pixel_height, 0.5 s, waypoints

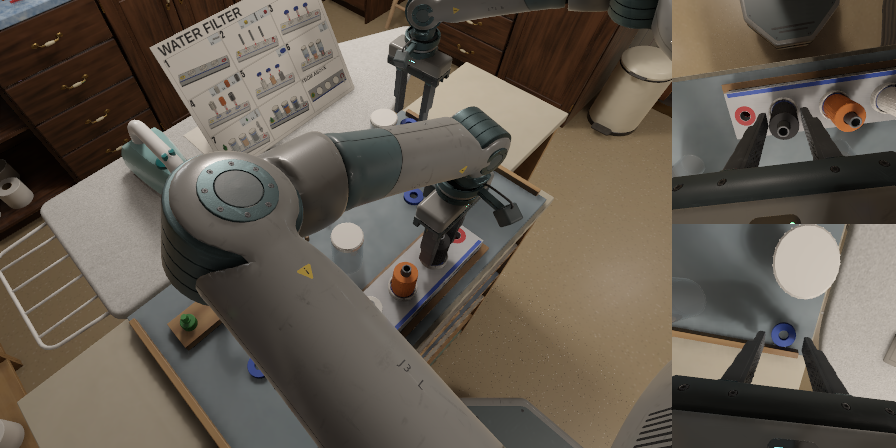R 154 683 763, 0 100 0, -73 0 68, 58. L 159 646 376, 0 100 0, -71 0 -70, 51. Base. Camera 738, -3 83 55, 100 3 0

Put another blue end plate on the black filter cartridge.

R410112055500499500500 L440229147500500500500 B500500500
